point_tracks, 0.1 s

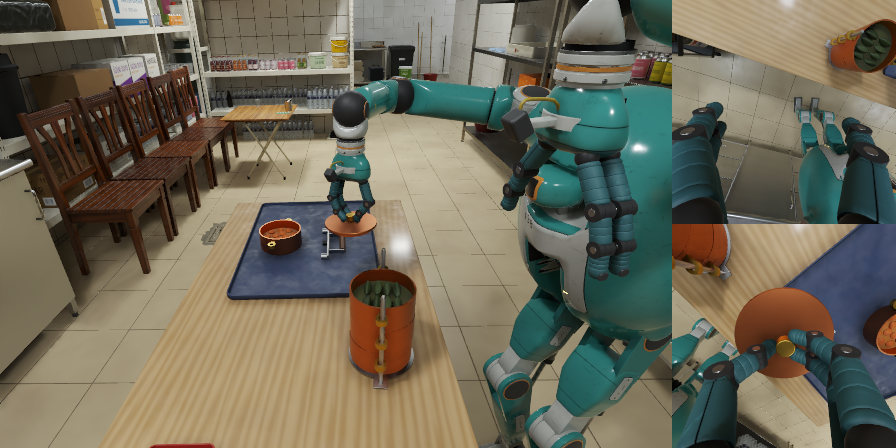R 34 -21 899, 2 89 46, -83 -24 51, 11, tips 0 -15 145, 12 13 146, -12 13 146. L 234 2 429, 3 89 46, -24 -44 86, 126, tips 0 75 145, 12 -74 147, -12 -74 147. Base. Camera 593, -3 -89 -46
0: (349.9, 163.0, 0.845)
1: (356.0, 215.3, 0.891)
2: (344.3, 212.2, 0.907)
3: (0.000, -0.015, 0.145)
4: (0.012, 0.013, 0.146)
5: (-0.012, 0.013, 0.146)
10: (580.1, 112.6, 0.374)
11: (509.7, 198.9, 0.492)
12: (608.2, 260.6, 0.366)
13: (0.000, 0.075, 0.145)
14: (0.012, -0.074, 0.147)
15: (-0.012, -0.074, 0.147)
base: (0.000, 0.000, 0.000)

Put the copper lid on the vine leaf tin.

0: (353.8, 149.7, 0.797)
1: (357.9, 205.1, 0.847)
2: (349.7, 203.2, 0.856)
3: (0.000, -0.001, 0.138)
4: (0.012, 0.002, 0.141)
5: (-0.012, 0.000, 0.141)
10: (580.6, 112.3, 0.374)
11: (510.0, 198.7, 0.492)
12: (608.5, 260.4, 0.366)
